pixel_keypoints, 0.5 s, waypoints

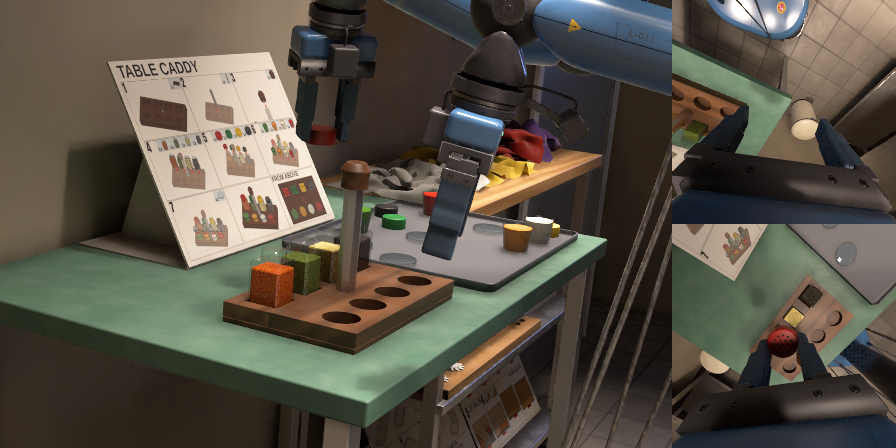R -16 -117 1377, -13 92 38, 94 -1 35, 39. L 107 8 1092, -25 94 25, -20 20 -96, 94. Base. Camera 422, 8 -97 -23

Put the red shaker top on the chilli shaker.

R466277444434432429463425446 L642335500 B500500500
